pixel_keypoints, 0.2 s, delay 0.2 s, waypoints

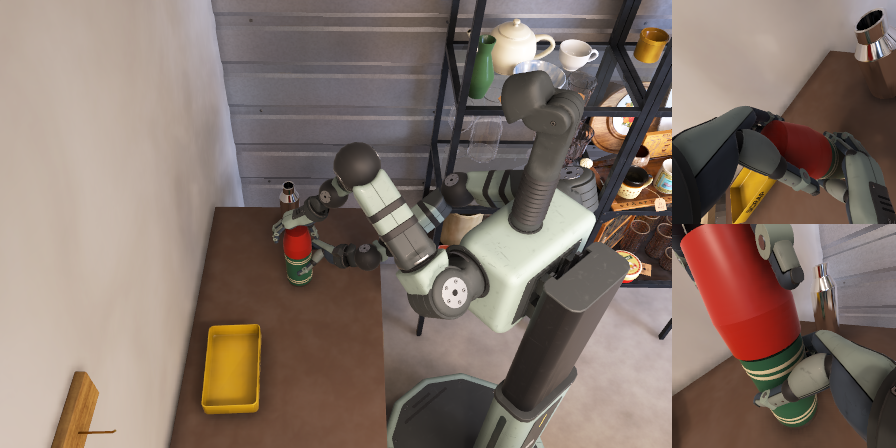R -107 101 1701, -86 51 10, -35 -71 61, 64, tips 13 0 105, 18 79 107, 3 76 106, -11 76 102. L -101 29 1624, 0 66 75, 100 6 -6, 81, tips 13 11 103, 18 -89 104, 3 -89 105, -11 -90 102. Base. Camera 1425, 0 -66 -76

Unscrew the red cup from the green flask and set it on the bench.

R498521500464568503456541498t499549492i500476501m500480497r501491500 L459469499472533485450498513t500500500i500500500m500500500r500501501 B500500500
